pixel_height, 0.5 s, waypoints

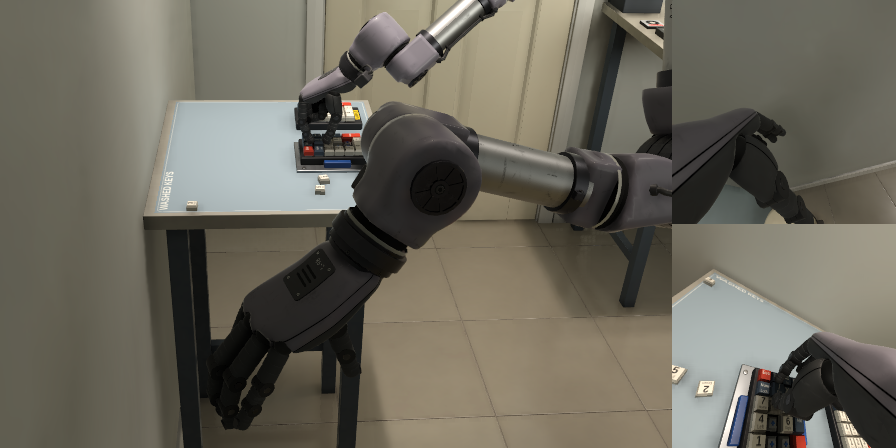R -9 650 1414, 0 100 0, -96 0 27, 5, tips 14 33 124, 22 61 126, 5 45 63, -12 43 55, -28 40 51. L -25 486 552, 0 100 0, 94 0 35, 96, tips 15 12 123, 26 -105 124, 5 -106 125, -16 -106 122, -40 -102 103. Base. Camera 700, 2 51 86, 100 -4 0

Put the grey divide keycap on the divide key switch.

R317134051500499500515t501489500i501511500m500499506r500499505l500499505 L287378214 B500500500
